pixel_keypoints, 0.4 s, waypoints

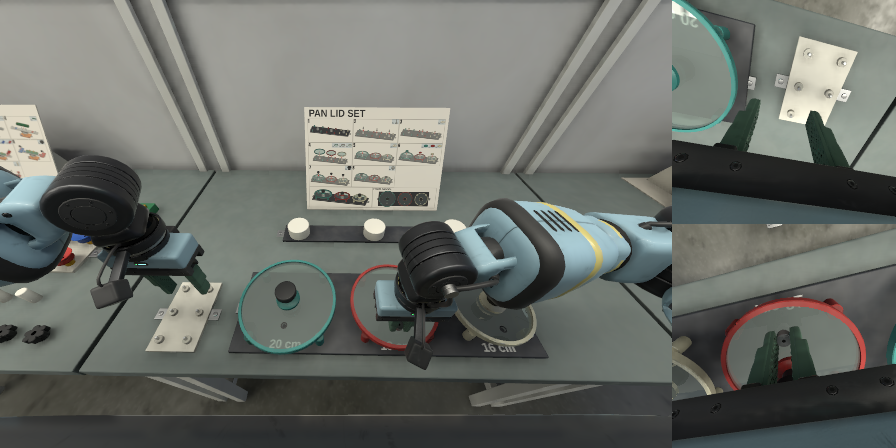R 119 187 419, 0 69 72, -100 -1 1, 14. L -271 112 405, 0 70 72, -100 -1 1, 52. Base. Head 0 46. Camera 495, 0 -70 -72

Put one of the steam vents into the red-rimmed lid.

R577605508567649507556648506 B500500500
